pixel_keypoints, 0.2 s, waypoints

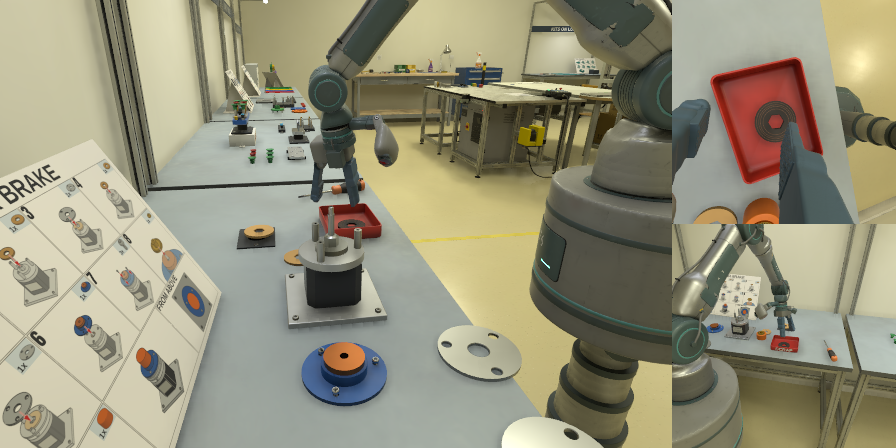R 35 -56 921, 20 82 53, 92 2 -38, 74. Base. Camera 376, 0 -92 -38

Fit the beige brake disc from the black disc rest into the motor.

R479390493466465484508459512 B500500500
